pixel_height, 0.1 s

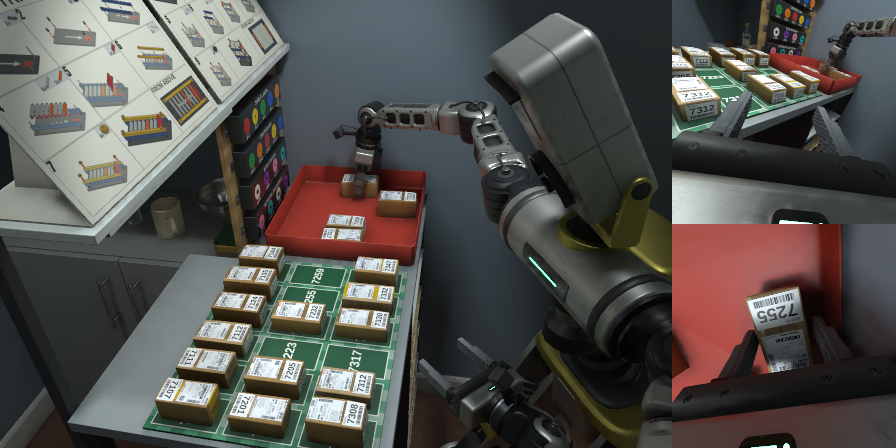R 33 745 1352, -18 98 2, 15 1 99, 67. L 153 705 658, -54 0 84, 84 0 54, 76. Base. Camera 783, -3 54 84, 100 5 0

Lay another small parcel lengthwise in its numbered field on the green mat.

R359182040501500500479 L444356079
